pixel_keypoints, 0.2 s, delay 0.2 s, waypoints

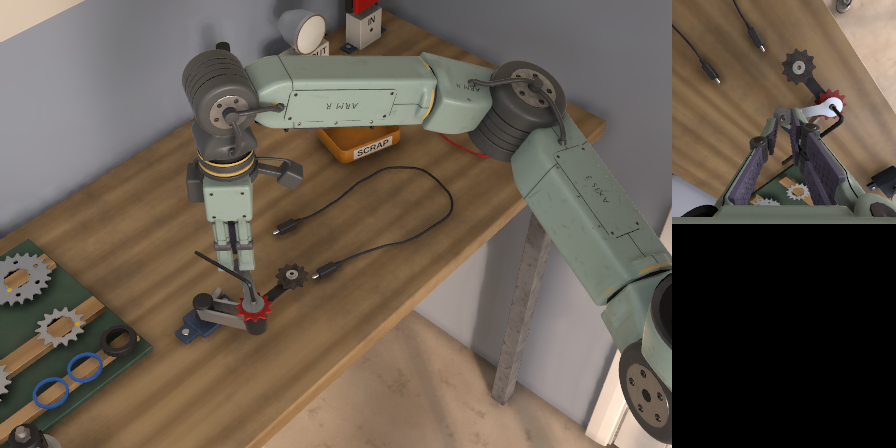R -125 33 1118, -1 69 72, 6 72 -69, 16. Camera 940, 0 -69 -72

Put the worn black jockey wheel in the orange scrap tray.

R424422488432505498393554475
